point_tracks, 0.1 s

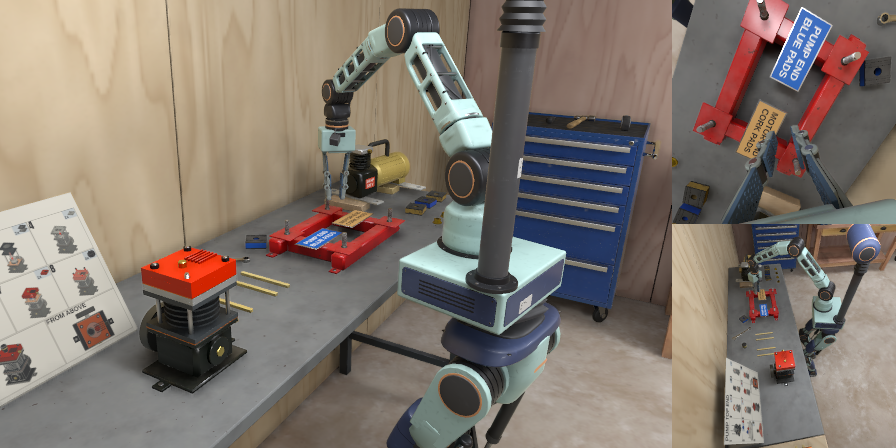R -2 -92 1655, -2 94 34, -98 5 -20, 26. Base. Camera 605, 2 -94 -34
0: (335.3, 149.2, 1.614)
1: (342.3, 190.3, 1.660)
2: (326.4, 191.0, 1.650)
base: (0.000, 0.000, 0.000)

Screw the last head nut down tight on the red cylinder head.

0: (338.5, 148.4, 1.626)
1: (345.0, 188.9, 1.675)
2: (330.0, 190.3, 1.659)
